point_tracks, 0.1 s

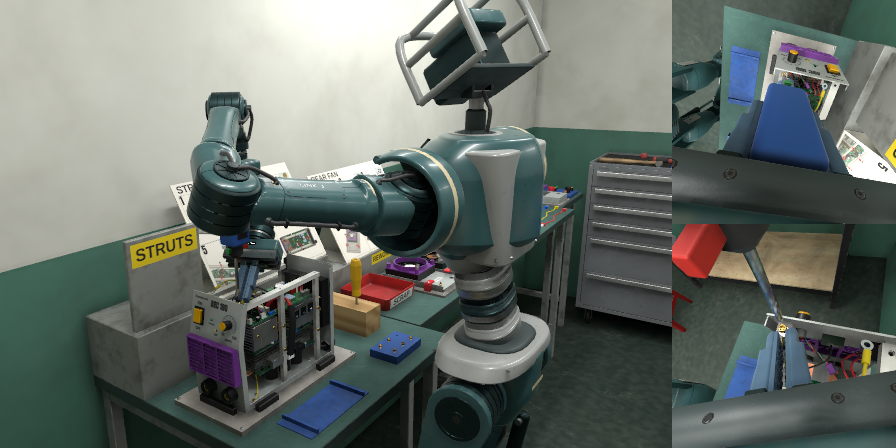R -183 141 1134, -14 82 -56, -98 -3 19, 5. L -190 -1 1074, 2 97 26, -81 -14 57, 42. Base. Camera 1480, -2 -97 -26
0: (255.0, 243.2, 1.201)
1: (248.2, 294.6, 1.132)
2: (236.0, 293.9, 1.137)
10: (228.9, 158.3, 1.043)
11: (221.6, 220.0, 1.092)
12: (244.9, 224.6, 1.056)
base: (0.000, 0.000, 0.000)

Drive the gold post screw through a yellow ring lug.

0: (255.1, 243.3, 1.201)
1: (248.5, 294.8, 1.132)
2: (235.8, 294.0, 1.137)
10: (230.0, 161.7, 1.046)
11: (224.4, 223.4, 1.092)
12: (244.1, 227.3, 1.063)
